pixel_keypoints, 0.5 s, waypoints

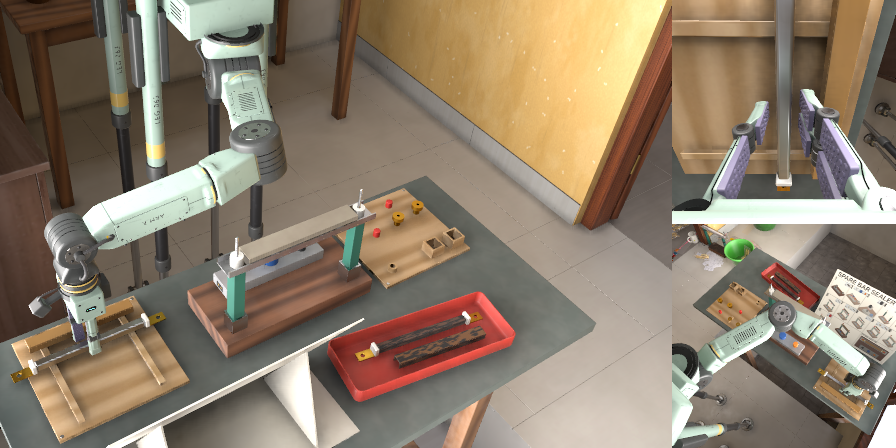R -449 207 1399, -9 73 67, -57 -59 57, 32. Base. Camera 1166, 10 -74 -67

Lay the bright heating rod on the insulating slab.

R246604502258677506252662497 B500500500
